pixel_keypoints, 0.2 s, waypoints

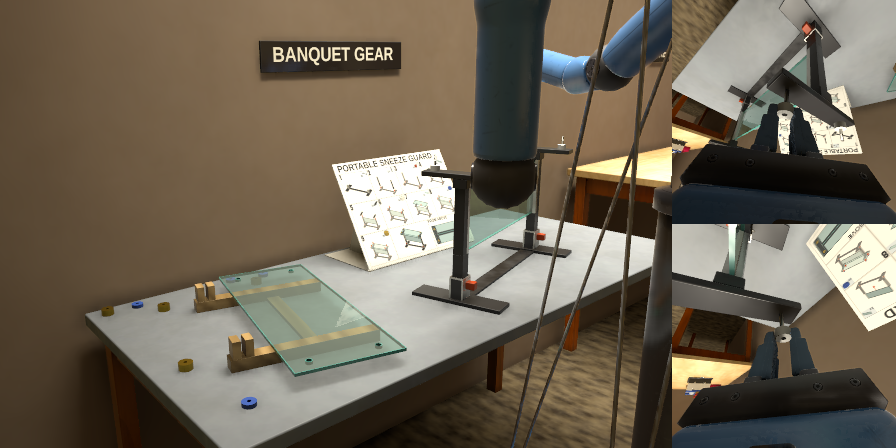R 506 -270 1725, 8 71 70, -99 -1 11, 20. L 335 -148 1277, 8 71 70, -99 0 11, 19. Base. Camera 532, -2 -97 -25

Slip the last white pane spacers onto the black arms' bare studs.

R681307501678361502671361500 L663326501651398500661398502 B500500500
